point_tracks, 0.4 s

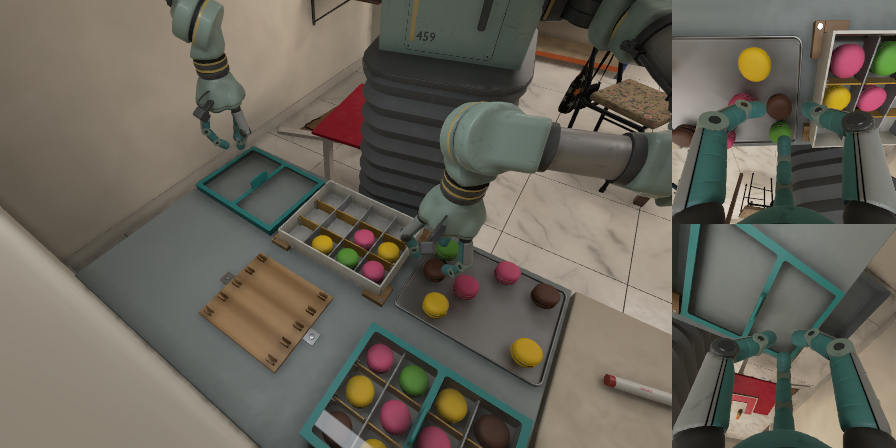R -224 -183 743, 2 66 75, -80 -44 41, 21, tips 0 -19 147, 16 9 146, -16 9 147. L 172 50 580, 0 64 77, -100 -7 6, 48, tips 0 32 147, 28 -16 147, -28 -16 146. Base. Camera 553, -2 -66 -75
0: (217.4, 86.8, 0.653)
1: (239.2, 142.7, 0.734)
2: (226.5, 136.3, 0.751)
3: (0.000, -0.019, 0.147)
4: (0.016, 0.009, 0.146)
5: (-0.016, 0.009, 0.147)
10: (454.4, 204.2, 0.488)
11: (415.4, 250.4, 0.582)
12: (455.4, 253.5, 0.578)
13: (0.000, 0.032, 0.147)
14: (0.028, -0.016, 0.147)
15: (-0.028, -0.016, 0.146)
base: (0.000, 0.000, 0.000)

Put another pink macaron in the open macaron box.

0: (217.5, 86.8, 0.652)
1: (239.3, 142.7, 0.734)
2: (226.5, 136.3, 0.751)
4: (0.017, 0.009, 0.147)
5: (-0.017, 0.009, 0.147)
10: (496.8, 222.9, 0.477)
11: (452.0, 268.5, 0.571)
12: (493.2, 271.2, 0.565)
14: (0.027, -0.015, 0.146)
